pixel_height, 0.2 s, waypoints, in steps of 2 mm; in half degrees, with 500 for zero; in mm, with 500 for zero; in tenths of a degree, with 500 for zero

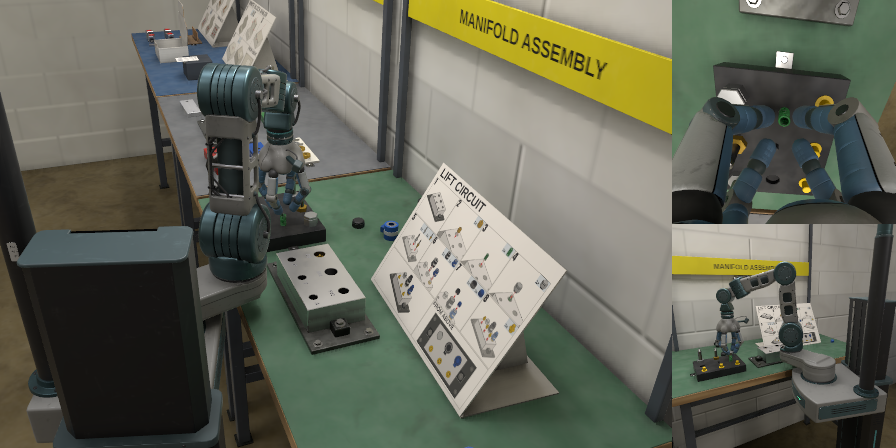R -121 705 1350, 0 100 0, -95 0 32, 33, tips 0 -26 158, 26 0 158, 0 26 158, -26 0 158. Base. Camera 1701, 0 49 87, 100 -1 0

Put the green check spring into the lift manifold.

R282204496500500500500t500499500i501500500m500501500r499500500 B500500500
